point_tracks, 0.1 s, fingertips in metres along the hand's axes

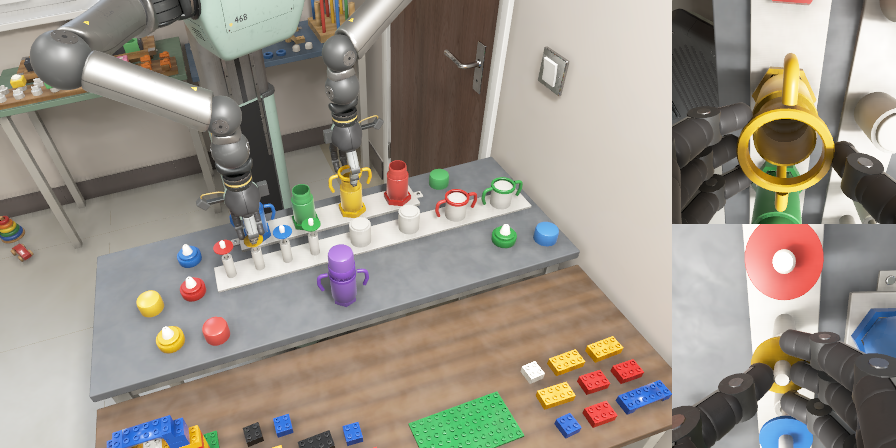R -194 21 1189, 7 73 68, -35 -62 70, 9, tips 0 -16 145, 23 7 146, 0 11 147, -23 3 146. L 33 -133 1307, 8 73 68, 28 64 -72, 56, tips 0 38 145, 23 -29 146, 0 -35 147, -23 -27 146. Base. Camera 933, -7 -73 -68
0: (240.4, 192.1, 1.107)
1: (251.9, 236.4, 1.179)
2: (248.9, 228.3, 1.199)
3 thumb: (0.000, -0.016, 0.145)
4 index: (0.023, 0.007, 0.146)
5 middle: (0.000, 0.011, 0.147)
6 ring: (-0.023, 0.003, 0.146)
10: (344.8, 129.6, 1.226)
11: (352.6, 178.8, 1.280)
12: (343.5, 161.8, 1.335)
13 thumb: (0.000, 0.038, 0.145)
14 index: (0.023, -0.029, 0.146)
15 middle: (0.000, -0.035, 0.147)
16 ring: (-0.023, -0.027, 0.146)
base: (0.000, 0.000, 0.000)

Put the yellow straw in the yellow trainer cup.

0: (240.3, 192.2, 1.107)
1: (251.4, 235.2, 1.182)
2: (249.3, 229.7, 1.196)
3 thumb: (0.000, -0.009, 0.142)
4 index: (0.023, 0.005, 0.145)
5 middle: (0.000, 0.007, 0.145)
6 ring: (-0.023, 0.002, 0.145)
10: (344.9, 129.5, 1.226)
11: (351.8, 177.0, 1.285)
12: (344.5, 163.3, 1.329)
13 thumb: (0.000, 0.030, 0.143)
14 index: (0.023, -0.026, 0.145)
15 middle: (0.000, -0.026, 0.146)
16 ring: (-0.023, -0.026, 0.145)
